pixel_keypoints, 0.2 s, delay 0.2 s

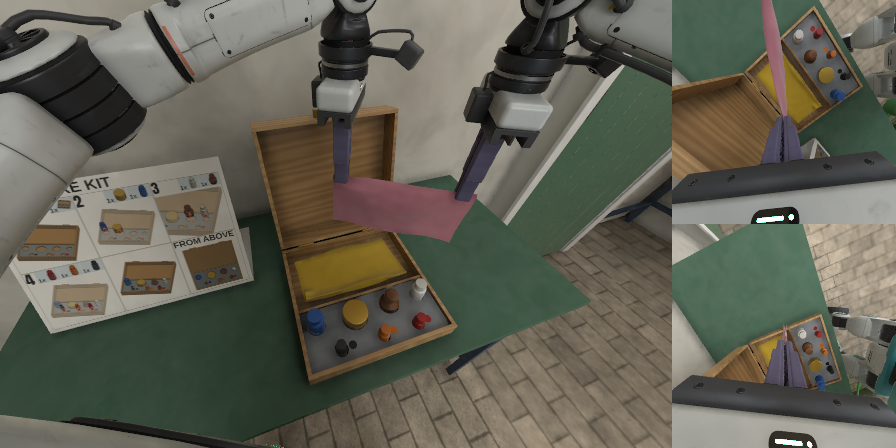R 222 -56 420, -1 69 72, -23 70 -68, 3. L 11 -93 455, 0 69 72, -23 70 -67, 3. Base. Head 8 46. Camera 536, 0 -69 -72

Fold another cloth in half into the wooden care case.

R657348502624443505626457497 L505326500503431496505419504 B500500458 E500500
